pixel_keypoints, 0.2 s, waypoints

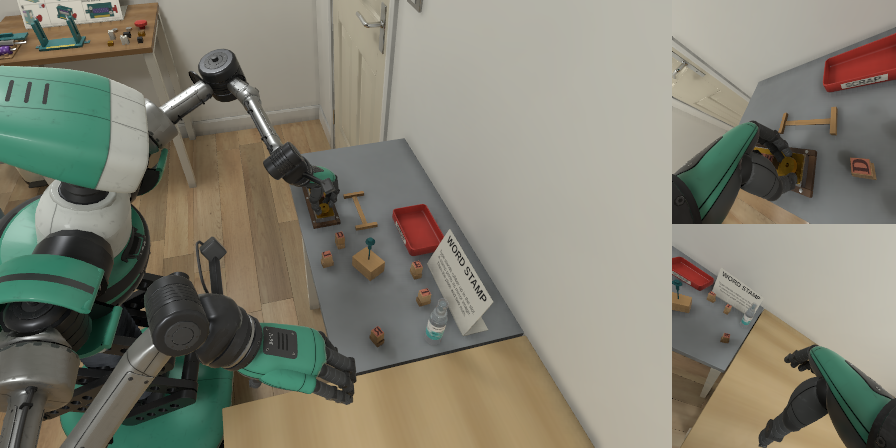R -47 201 556, 1 69 72, 99 -8 6, 96, tips 15 -12 123, 21 106 124, 4 106 125, -13 107 122, -28 104 102. L -31 -45 1043, 0 69 72, -62 57 -55, 23, tips 15 -28 125, 23 -66 125, 7 -66 125, -10 -40 64, -21 -39 58. Camera 765, -1 -69 -72

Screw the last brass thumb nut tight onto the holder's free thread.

R456655500 L486414501483474506490467496t500499500i500501500m500501500r500500503l500500502
